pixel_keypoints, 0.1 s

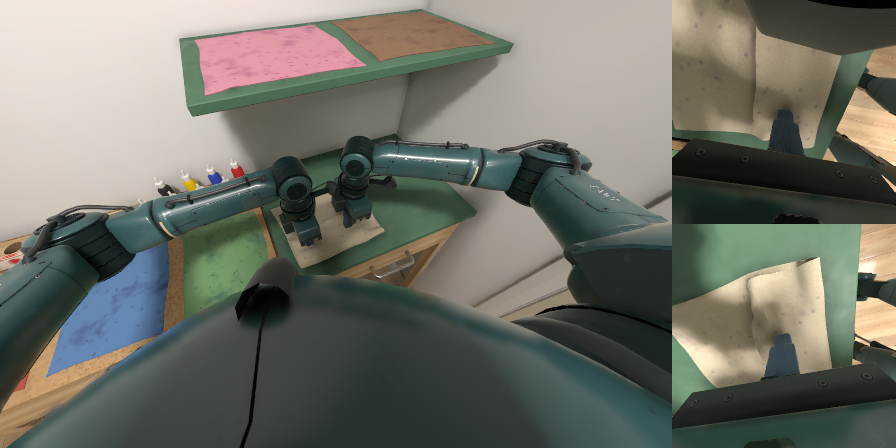R 32 -4 595, -5 59 81, 39 75 -53, 0. L -68 41 562, 5 57 82, 39 74 -54, 0. Base. Head -13 54. Camera 1308, 0 -59 -81

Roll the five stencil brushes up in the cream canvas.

R517447495508488502514503488 L463478494474530487470514502 B500500500
